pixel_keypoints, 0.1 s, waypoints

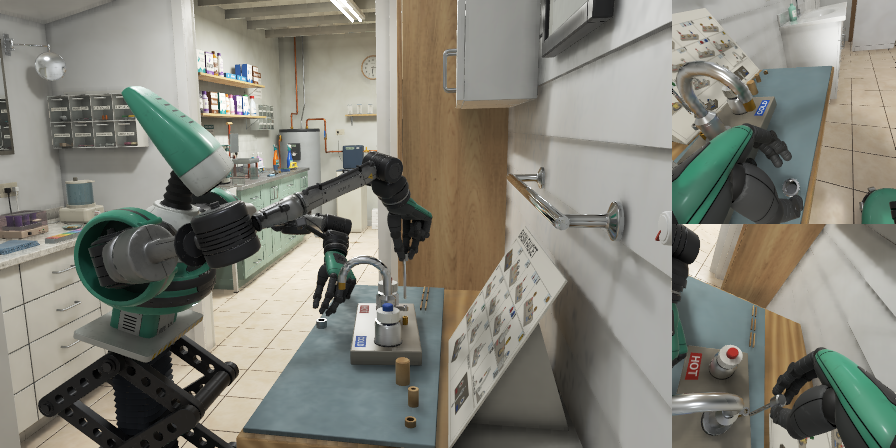R 147 62 1178, 4 98 19, 61 -17 78, 8, tips 15 35 124, 23 59 126, 6 56 125, -10 43 56, -22 42 51. L -35 194 1293, -34 94 -5, -42 -11 90, 43, tips 15 -18 124, 24 -76 125, 6 -76 125, -10 -40 66, -21 -39 59. Base. Camera 470, -2 -99 -17

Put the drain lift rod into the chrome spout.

R566464507565548510569545505t500510497i499494498m500495498r500500500l501499501 L502549499478616501491627496t501500500i500501500m500499500r500500500l500500500 B500500500
